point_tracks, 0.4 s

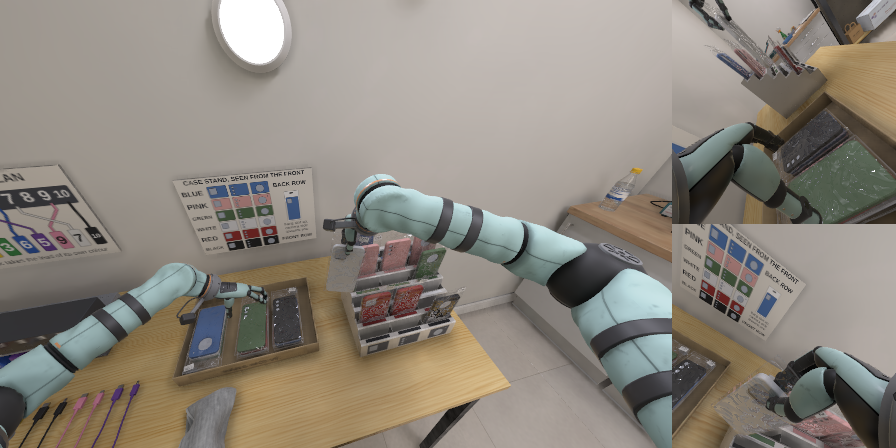R 27 54 530, -16 81 56, -5 -57 82, 7, tips 13 26 104, 20 45 105, 5 46 105. L -253 239 642, 11 77 62, -90 34 -27, 81, tips 13 11 103, 18 -88 105, 3 -90 105. Base. Head 6 32. Camera 674, 0 -82 -57
0: (357.4, 202.0, 0.462)
1: (347.1, 249.7, 0.519)
2: (346.1, 242.3, 0.541)
3: (0.013, 0.026, 0.104)
4: (0.020, 0.045, 0.105)
5: (0.005, 0.046, 0.105)
10: (229.8, 280.6, 0.567)
11: (228.5, 314.2, 0.629)
12: (263.9, 298.8, 0.655)
13: (0.013, 0.011, 0.103)
14: (0.018, -0.088, 0.105)
15: (0.003, -0.090, 0.105)
base: (0.000, 0.000, 0.000)
head: (0.106, 0.557)

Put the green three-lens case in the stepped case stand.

0: (366.2, 210.8, 0.440)
1: (364.8, 254.4, 0.513)
2: (362.3, 248.1, 0.527)
3: (0.016, 0.039, 0.100)
4: (0.018, 0.038, 0.103)
5: (0.005, 0.041, 0.102)
10: (237.7, 289.1, 0.594)
11: (231.6, 319.5, 0.655)
12: (266.8, 311.4, 0.672)
13: (0.012, 0.011, 0.103)
14: (0.018, -0.089, 0.105)
head: (0.106, 0.559)
